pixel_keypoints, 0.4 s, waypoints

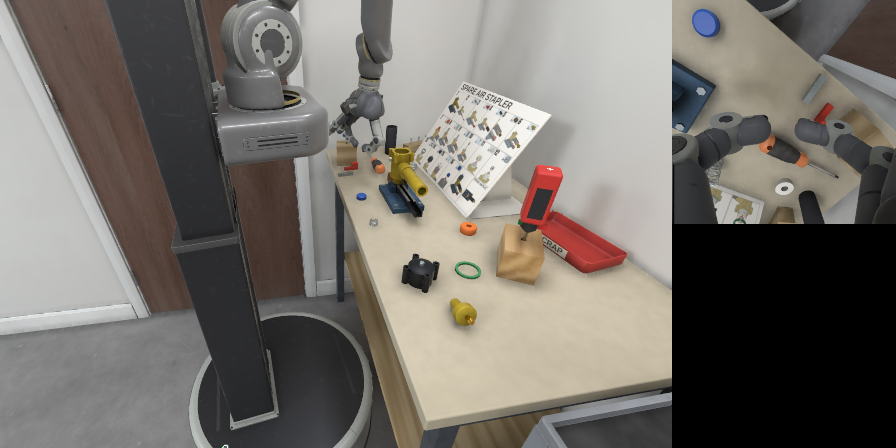R 73 -234 1025, -10 80 59, -69 -48 54, 20, tips 0 -24 158, 30 121 161, 0 20 160, -30 121 161. Base. Camera 1295, -1 -84 -54

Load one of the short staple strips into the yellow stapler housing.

R526330495523392494520386496t500502500i500502498m500499500r500502498 B500500500
